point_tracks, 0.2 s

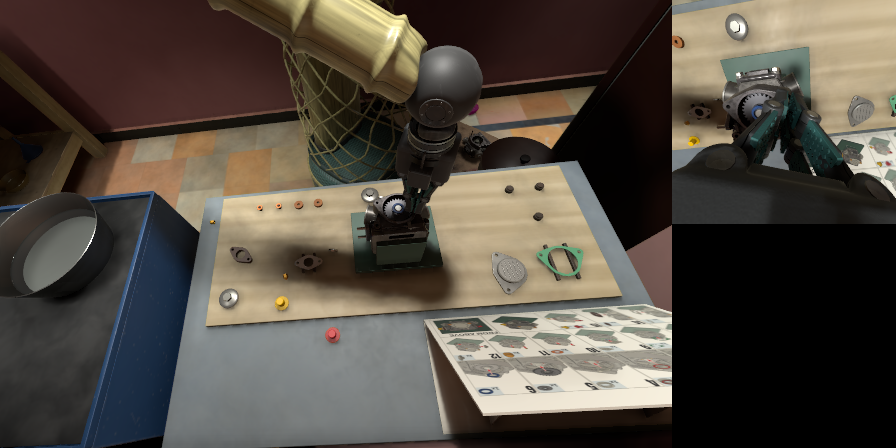R 147 -49 570, 10 47 88, 92 28 -26, 4. Camera 670, -10 -47 -87
0: (426.3, 151.1, 0.465)
1: (409.8, 193.9, 0.573)
2: (422.9, 197.3, 0.567)

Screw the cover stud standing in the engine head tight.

0: (424.3, 150.5, 0.466)
1: (409.7, 192.7, 0.574)
2: (419.9, 197.3, 0.568)
